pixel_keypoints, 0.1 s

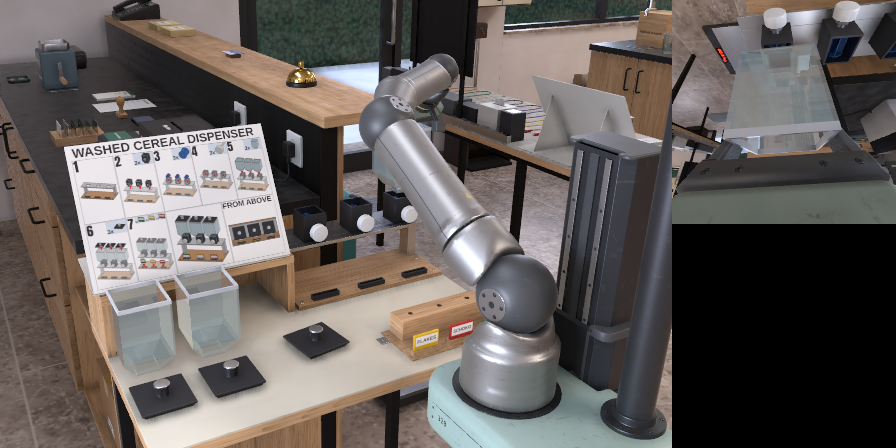R 155 -216 1742, -31 50 81, -88 18 -45, 100. Base. Camera 809, 0 -93 -38

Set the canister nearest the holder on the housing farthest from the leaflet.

R582317503581360502543368505 B500500500
